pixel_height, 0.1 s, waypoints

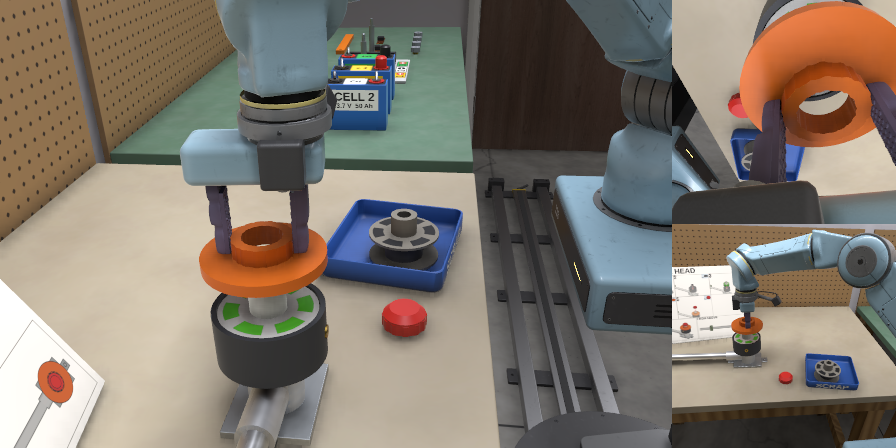R -44 253 465, 0 100 -1, -100 0 3, 50. Camera 426, -2 46 89, 100 3 0

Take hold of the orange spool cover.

R292239171499500499490
